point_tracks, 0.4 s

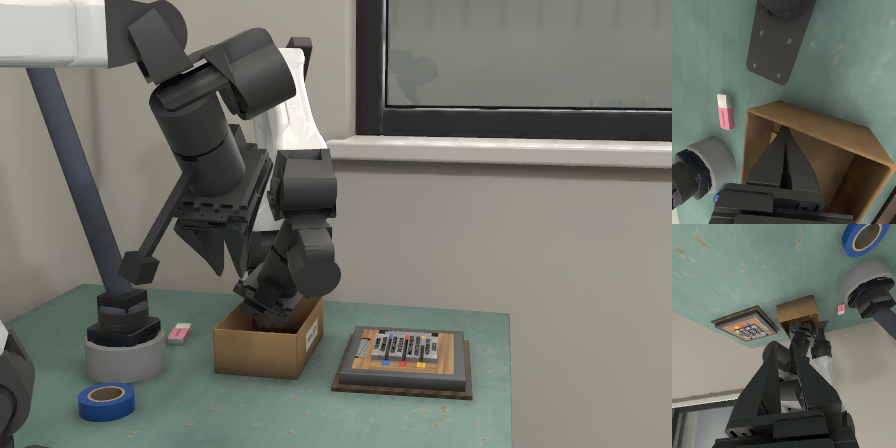R -109 44 751, 18 63 76, -96 -7 29, 22. L -104 141 1054, -42 82 40, 87 48 -8, 0. Camera 379, 0 -98 -21
0: (189.6, 187.7, 0.660)
1: (247.0, 267.5, 0.745)
2: (209.7, 263.7, 0.757)
10: (295.2, 254.2, 1.006)
11: (268.3, 324.3, 1.053)
12: (256.3, 317.4, 1.055)

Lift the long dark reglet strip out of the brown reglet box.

0: (189.7, 187.7, 0.660)
1: (246.9, 267.6, 0.745)
2: (209.6, 263.8, 0.757)
10: (293.8, 247.8, 1.006)
11: (267.3, 318.7, 1.053)
12: (256.0, 311.2, 1.057)
